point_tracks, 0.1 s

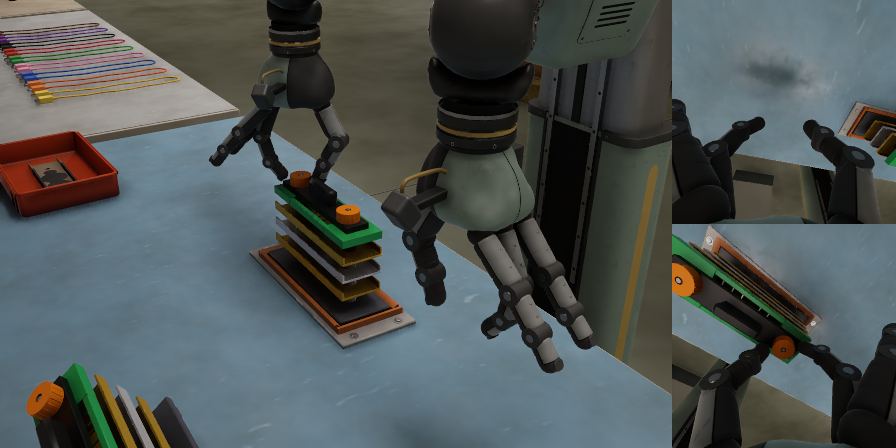R -45 -69 923, 2 90 44, -95 -12 29, 33, tips 0 -26 145, 23 103 129, 0 24 147, -23 102 130. L 108 68 624, 2 90 44, -64 -33 70, 44, tips 0 32 145, 23 -103 129, 0 -30 147, -23 -101 131. Base. Camera 488, -1 -90 -45
0: (295.0, 73.2, 0.870)
1: (318.5, 170.2, 0.915)
2: (279.3, 165.9, 0.930)
3: (0.000, -0.026, 0.145)
4: (0.023, 0.103, 0.129)
5: (0.000, 0.024, 0.147)
6: (-0.023, 0.102, 0.130)
10: (472.0, 171.7, 0.571)
11: (434.8, 288.1, 0.647)
12: (492.3, 319.3, 0.602)
13: (0.000, 0.032, 0.145)
14: (0.023, -0.103, 0.129)
15: (0.000, -0.030, 0.147)
16: (-0.023, -0.101, 0.131)
base: (0.000, 0.000, 0.000)

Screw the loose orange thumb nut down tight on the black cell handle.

0: (295.3, 73.0, 0.870)
1: (318.2, 170.0, 0.915)
2: (280.2, 165.8, 0.930)
3: (0.000, -0.025, 0.145)
5: (0.000, 0.022, 0.147)
6: (-0.023, 0.102, 0.129)
10: (472.1, 171.7, 0.571)
11: (434.5, 288.0, 0.647)
12: (492.8, 319.5, 0.602)
13: (0.000, 0.032, 0.144)
16: (-0.023, -0.103, 0.129)
